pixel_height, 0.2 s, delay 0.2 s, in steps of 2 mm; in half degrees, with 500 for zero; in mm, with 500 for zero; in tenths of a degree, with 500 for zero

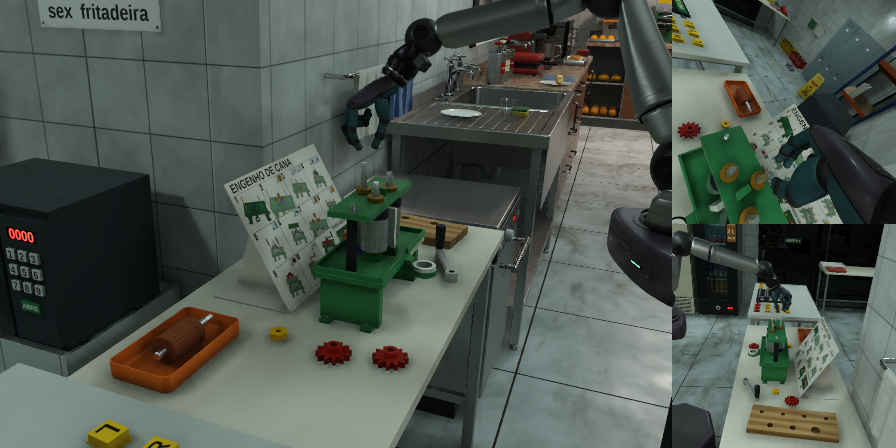R 66 292 1290, 0 100 0, -99 0 -14, 20, tips 15 29 124, 23 63 126, 6 64 125, -10 40 66, -22 39 60. Base. Camera 1380, 0 34 94, 100 -1 0

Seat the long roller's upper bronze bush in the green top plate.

R363150535500484500498t500501500i500499500m500499500r500500500l501501499 B500500500
